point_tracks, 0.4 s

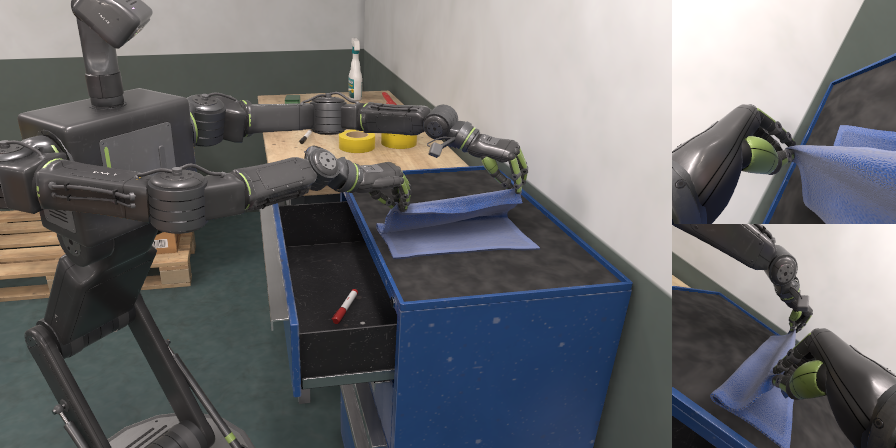R 129 -47 1272, 44 65 62, 80 -59 5, 0, tips 16 38 125, 22 52 126, 3 51 125, -12 47 122, -27 49 109. L 401 -83 1326, 49 82 30, -71 18 68, 0, tips 16 -41 124, 24 -55 127, 2 -49 126, -12 -46 122, -28 -49 109. Camera 1560, 0 -90 -43
0: (372.8, 161.3, 1.198)
1: (391.2, 203.7, 1.272)
2: (398.6, 198.3, 1.273)
3: (0.016, 0.038, 0.125)
4: (0.022, 0.052, 0.126)
5: (0.003, 0.051, 0.125)
6: (-0.012, 0.047, 0.122)
7: (-0.027, 0.049, 0.109)
10: (491.8, 139.9, 1.290)
11: (509.7, 187.0, 1.332)
12: (517.9, 185.0, 1.319)
13: (0.016, -0.041, 0.124)
14: (0.024, -0.055, 0.127)
15: (0.002, -0.049, 0.126)
16: (-0.012, -0.046, 0.122)
17: (-0.028, -0.049, 0.109)

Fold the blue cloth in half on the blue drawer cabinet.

0: (378.3, 177.6, 1.189)
1: (393.6, 222.8, 1.258)
2: (401.4, 217.9, 1.260)
3: (0.019, 0.073, 0.107)
4: (0.019, 0.030, 0.117)
5: (0.005, 0.042, 0.121)
6: (-0.012, 0.048, 0.122)
7: (-0.028, 0.049, 0.109)
10: (489.0, 158.7, 1.294)
11: (515.6, 203.7, 1.318)
12: (522.6, 201.3, 1.302)
13: (0.019, -0.074, 0.106)
14: (0.019, -0.033, 0.117)
15: (0.004, -0.038, 0.120)
